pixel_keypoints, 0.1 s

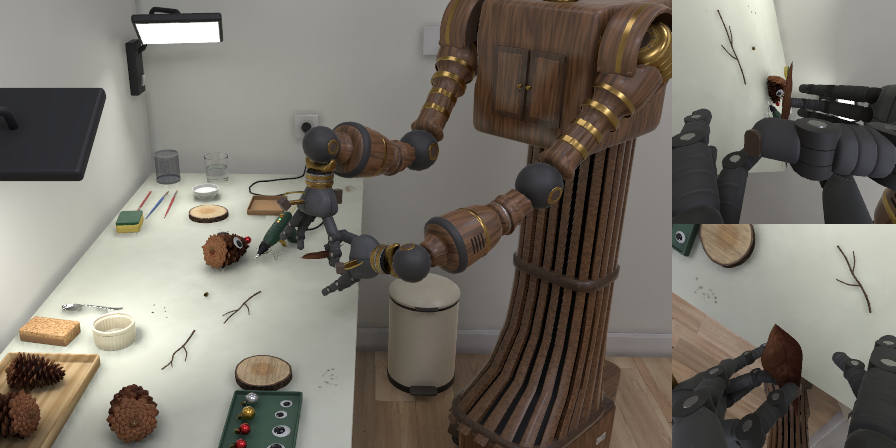R -40 58 1633, -4 96 29, -59 -25 77, 111, tips 0 -65 145, 23 100 131, 0 64 147, -23 102 129. L -11 60 1653, -68 -7 73, -7 -98 -16, 0, tips 0 9 145, 23 -86 142, 0 -6 147, -23 -86 142. Camera 860, 0 -92 -39

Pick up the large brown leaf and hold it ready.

R481447503493543503462510508t500500500i500503497m500501500r500500500 L533548500t500495498i500500500m500508496r500500500
